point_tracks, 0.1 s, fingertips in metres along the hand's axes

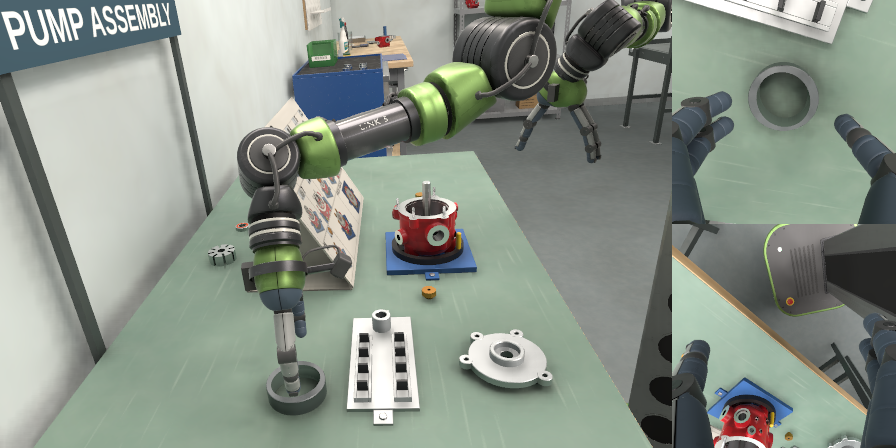R 442 -152 1005, 9 91 41, 71 24 -67, 126, tips 0 -75 146, 12 74 147, -12 74 147. L -55 162 629, 9 91 42, 9 41 -91, 87, tips 0 53 145, 12 -51 147, -12 -51 146. Base. Camera 1319, -9 -91 -41
0: (560.7, 86.6, 0.956)
1: (520.2, 142.8, 1.054)
2: (593.0, 152.6, 0.956)
3 thumb: (0.000, -0.075, 0.146)
4 index: (0.012, 0.074, 0.147)
5 middle: (-0.012, 0.074, 0.147)
10: (278.7, 269.0, 0.579)
11: (291.8, 381.5, 0.580)
12: (291.3, 326.3, 0.678)
13 thumb: (0.000, 0.053, 0.145)
14 index: (0.012, -0.051, 0.147)
15 middle: (-0.012, -0.051, 0.146)
base: (0.000, 0.000, 0.000)

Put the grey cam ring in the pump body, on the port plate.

0: (560.7, 86.6, 0.955)
1: (520.1, 142.8, 1.054)
2: (593.0, 152.7, 0.956)
3 thumb: (0.000, -0.074, 0.146)
10: (279.3, 274.8, 0.583)
11: (292.4, 386.5, 0.584)
12: (291.7, 330.8, 0.682)
14 index: (0.012, -0.052, 0.146)
15 middle: (-0.012, -0.052, 0.146)
